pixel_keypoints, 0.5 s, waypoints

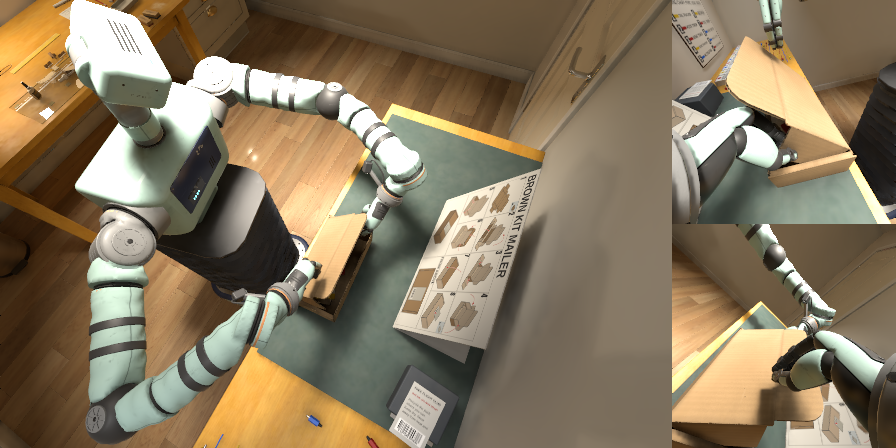R -55 114 712, 22 20 95, 54 -84 6, 0, tips 12 36 104, 18 44 105, 4 41 105. L 57 -2 842, -41 18 89, 21 -93 29, 0, tips 12 -33 104, 16 -42 105, 3 -44 105. Base. Camera 1734, -7 -42 -91

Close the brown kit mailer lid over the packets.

R466557558t500503499i499498499m499499500 L544483500521492501519503501t500501500i500499500m500499500 B500500500
